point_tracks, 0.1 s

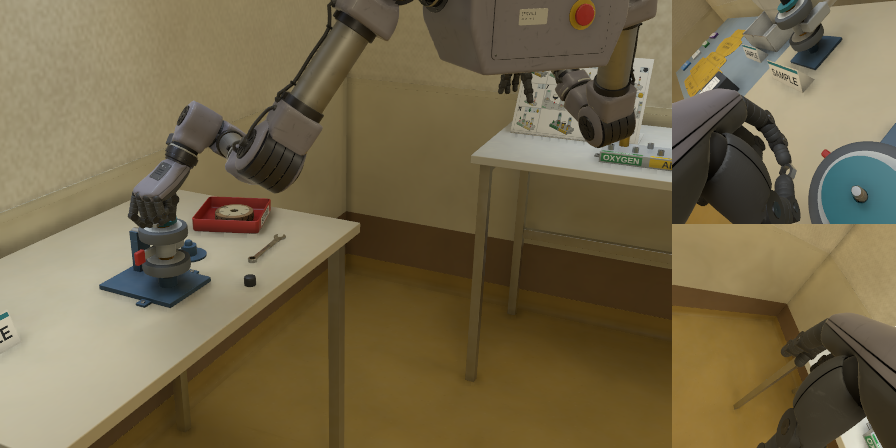R 451 -325 1925, 0 93 37, -33 -35 88, 96, tips 15 -12 123, 26 105 124, 5 106 125, -16 106 122, -40 102 103. L -355 8 1523, 0 93 38, 72 -26 64, 2, tips 15 -34 108, 22 -57 110, 5 -45 64, -12 -43 57, -28 -39 52. Base. Camera 737, 0 -93 -37
0: (520.1, 43.9, 1.880)
1: (528.9, 97.5, 1.874)
2: (503.7, 88.2, 1.975)
3: (0.015, -0.012, 0.123)
4: (0.026, 0.105, 0.124)
5: (0.005, 0.106, 0.125)
6: (-0.016, 0.106, 0.122)
7: (-0.040, 0.102, 0.103)
10: (149.5, 169.0, 1.478)
11: (159.7, 225.6, 1.530)
12: (150.0, 228.4, 1.516)
13: (0.015, -0.034, 0.108)
14: (0.022, -0.057, 0.110)
15: (0.005, -0.045, 0.064)
16: (-0.012, -0.043, 0.057)
17: (-0.028, -0.039, 0.052)
base: (0.000, 0.000, 0.000)

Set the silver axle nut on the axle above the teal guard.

0: (520.1, 43.8, 1.880)
1: (528.9, 97.4, 1.874)
2: (503.7, 88.1, 1.976)
10: (155.9, 158.1, 1.506)
11: (165.2, 214.1, 1.558)
12: (157.2, 216.9, 1.544)
13: (0.016, -0.038, 0.107)
14: (0.022, -0.053, 0.108)
15: (0.005, -0.044, 0.064)
17: (-0.027, -0.039, 0.052)
